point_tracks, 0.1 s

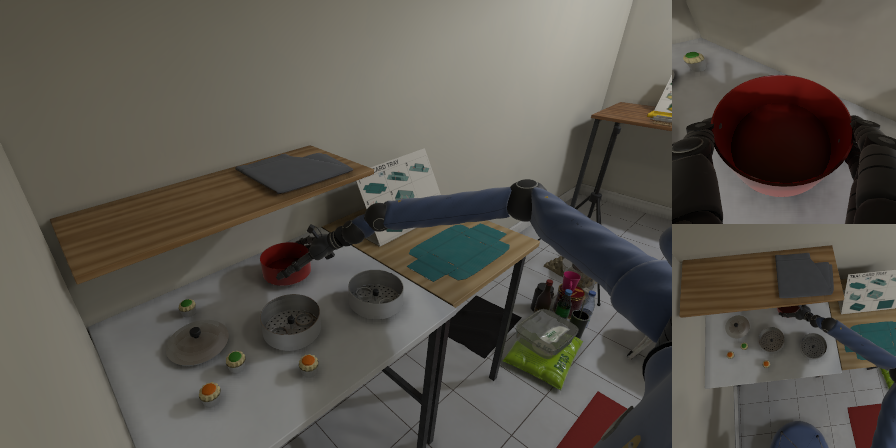R -152 124 1389, -79 37 49, 28 -48 83, 152, tips 0 -94 175, 15 92 177, -15 88 178. Base. Camera 851, -3 -87 -49
0: (317.9, 246.7, 1.331)
1: (281.7, 273.0, 1.318)
2: (300.3, 245.6, 1.461)
3: (0.000, -0.094, 0.175)
4: (0.015, 0.092, 0.177)
5: (-0.015, 0.088, 0.178)
base: (0.000, 0.000, 0.000)

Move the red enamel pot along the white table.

0: (324.5, 244.6, 1.287)
1: (287.2, 270.8, 1.277)
2: (305.7, 243.6, 1.415)
3: (0.000, -0.070, 0.183)
4: (0.015, 0.071, 0.184)
5: (-0.015, 0.068, 0.183)
